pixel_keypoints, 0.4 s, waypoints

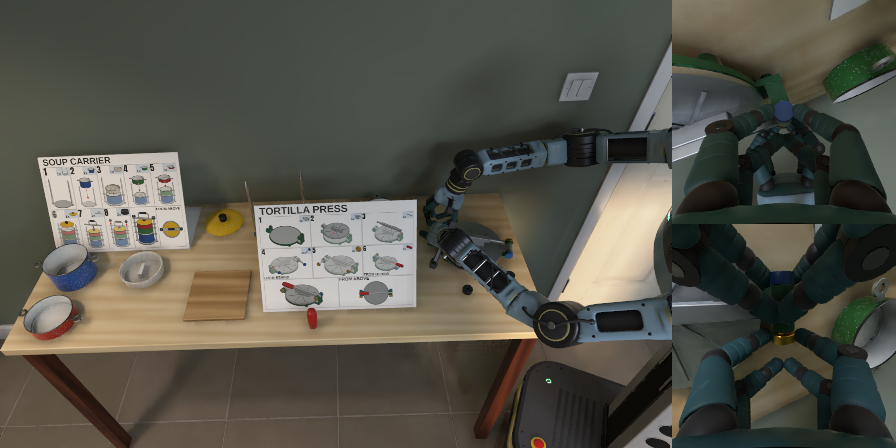R 305 -15 1430, -26 66 71, -94 -35 -1, 21, tips 19 -20 130, 19 18 130, -19 7 129, -19 -8 129. L 294 21 1377, -2 -14 99, -92 -38 -8, 15, tips 19 15 130, 19 -16 130, -19 -5 130, -19 4 130. Base. Camera 1080, -4 -70 -71

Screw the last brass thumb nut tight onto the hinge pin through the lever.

R620455501601494501594489499t500503499i500498500m500499499r500501499 L608520499594508500601512499t500474486i500540471m500535472r500465471 B500500500
